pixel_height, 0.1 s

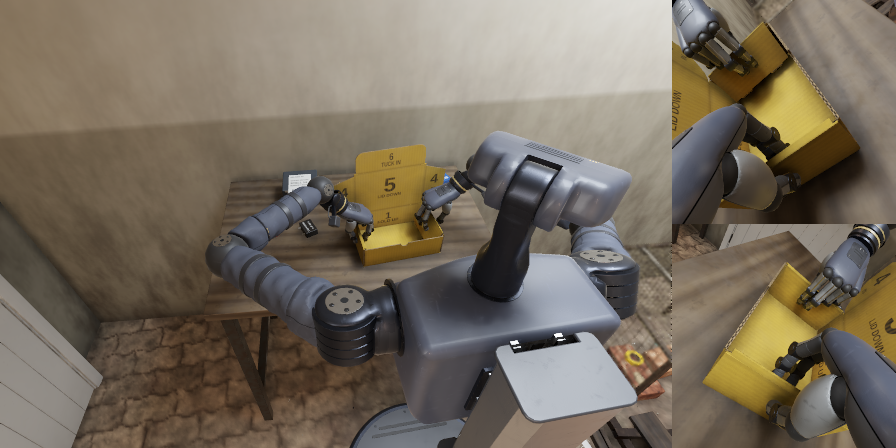R 256 819 849, -11 99 -3, -97 -12 -20, 18, tips 16 31 123, 26 64 125, 5 64 124, -9 42 57, -21 42 52. L 39 829 806, 0 100 1, -98 0 -18, 3, tips 16 -35 124, 22 -53 125, 6 -53 124, -10 -43 56, -22 -41 51. Base. Camera 873, -3 69 73, 100 4 0

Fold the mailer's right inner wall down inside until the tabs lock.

R428224048503500482499t500500499i500503500m500503500r500500500l500500500 L359241030498501500497t504461479i497519491m498517490r500500500l500500500 B500500500
